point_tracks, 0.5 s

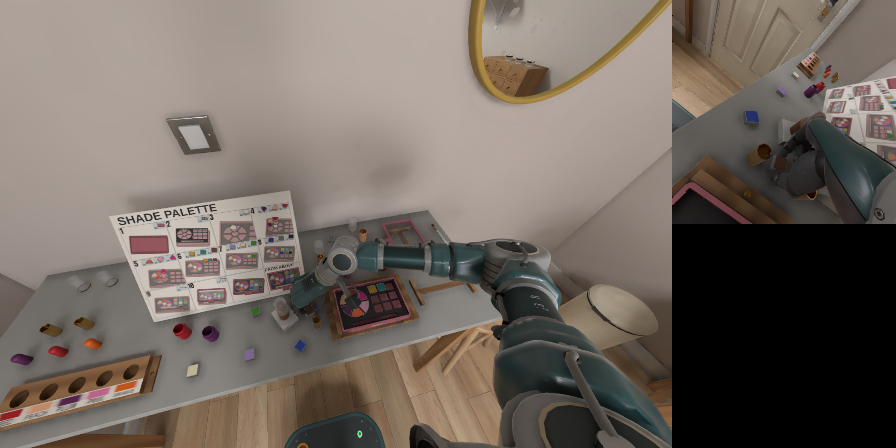R -75 238 622, -1 69 72, -95 23 -23, 10, tips 15 29 125, 15 64 125, 6 43 71, -10 41 63, -21 39 57. Base. Camera 629, 0 -69 -72
0: (304.2, 288.0, 0.535)
1: (313.0, 307.2, 0.626)
2: (302.7, 310.5, 0.619)
3: (0.015, 0.029, 0.125)
4: (0.015, 0.064, 0.125)
5: (0.006, 0.043, 0.071)
6: (-0.010, 0.041, 0.063)
7: (-0.021, 0.039, 0.057)
base: (0.000, 0.000, 0.000)

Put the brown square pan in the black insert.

0: (333.2, 269.6, 0.513)
1: (336.8, 292.6, 0.603)
2: (329.6, 294.5, 0.599)
3: (0.015, 0.032, 0.124)
4: (0.015, 0.061, 0.125)
